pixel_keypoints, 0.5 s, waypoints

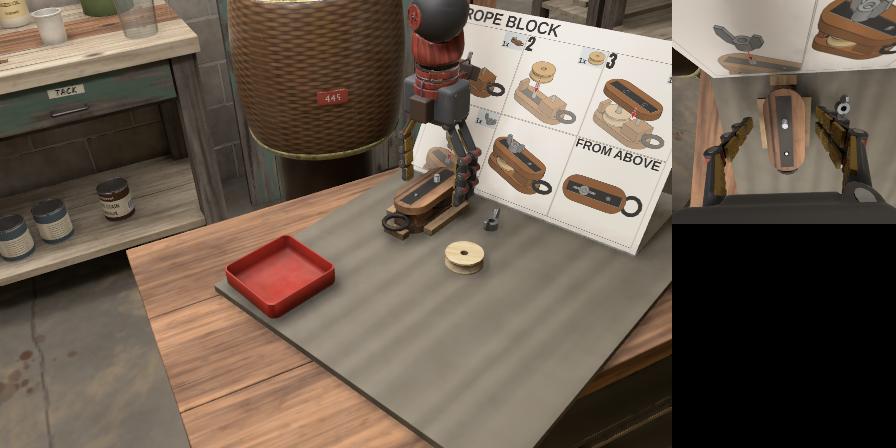R 162 -67 1057, 7 82 56, 71 36 -60, 100. Camera 621, -7 -82 -57

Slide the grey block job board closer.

R598363516568442517629479513
